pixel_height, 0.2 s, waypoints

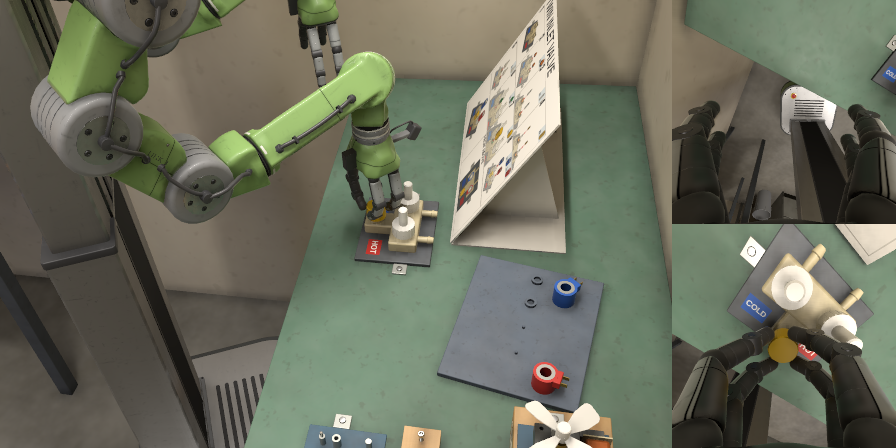R -5 843 929, 0 100 0, 50 0 -86, 13, tips 18 -17 147, 18 12 147, -18 14 147, -18 -15 147. L -90 718 1208, 0 100 0, 25 0 -97, 126, tips 18 74 147, 18 -74 147, -18 -74 147, -18 74 147. Base. Camera 908, -6 69 72, 100 9 0

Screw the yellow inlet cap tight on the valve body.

R375203065500556500487t500512495i500486492m500481492r500519493 L321058190500500500500 B500500500
